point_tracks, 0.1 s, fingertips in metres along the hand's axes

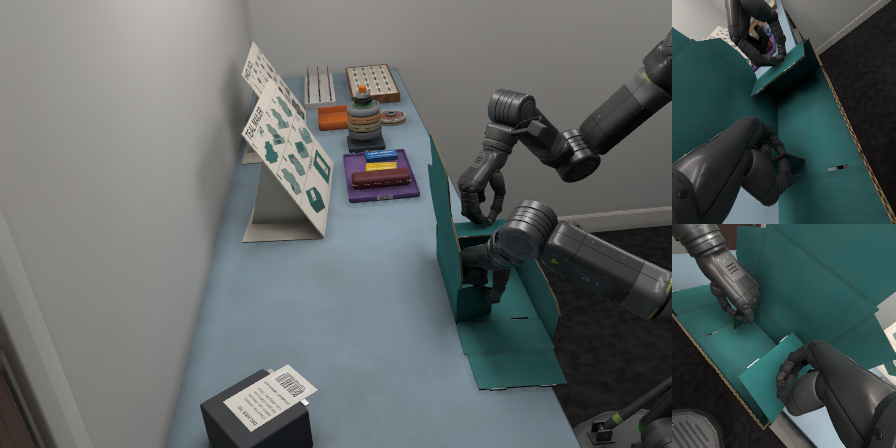R 307 -9 1246, 28 91 32, -91 36 -22, 0, tips 17 45 117, 22 54 121, 6 55 119, -10 40 63, -21 40 56. L 263 132 1117, -3 88 47, 32 45 -83, 0, tips 17 -37 105, 19 -51 108, 6 -46 61, -10 -42 56, -22 -42 51. Base. Camera 1617, -8 -87 -48
0: (476.5, 162.2, 1.208)
1: (493.2, 216.8, 1.248)
2: (484.6, 220.3, 1.244)
3 thumb: (0.017, 0.045, 0.117)
4 index: (0.022, 0.054, 0.121)
5 middle: (0.006, 0.055, 0.119)
6 ring: (-0.010, 0.040, 0.063)
7 little: (-0.021, 0.040, 0.056)
10: (491.4, 238.4, 1.061)
11: (484.7, 300.0, 1.109)
12: (478.9, 293.9, 1.125)
13 thumb: (0.017, -0.037, 0.105)
14 index: (0.019, -0.051, 0.108)
15 middle: (0.006, -0.046, 0.061)
16 ring: (-0.010, -0.042, 0.056)
17 little: (-0.022, -0.042, 0.051)
base: (0.000, 0.000, 0.000)

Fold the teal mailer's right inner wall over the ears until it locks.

0: (472.4, 164.6, 1.203)
1: (494.9, 213.4, 1.258)
2: (476.0, 224.4, 1.241)
3 thumb: (0.015, 0.025, 0.124)
4 index: (0.024, 0.070, 0.125)
5 middle: (0.006, 0.070, 0.126)
6 ring: (-0.010, 0.040, 0.065)
7 little: (-0.021, 0.039, 0.059)
10: (490.1, 245.4, 1.066)
11: (485.0, 306.5, 1.113)
12: (479.2, 300.5, 1.130)
13 thumb: (0.022, -0.060, 0.091)
14 index: (0.025, -0.029, 0.089)
15 middle: (0.006, -0.045, 0.063)
16 ring: (-0.010, -0.042, 0.057)
17 little: (-0.021, -0.042, 0.051)
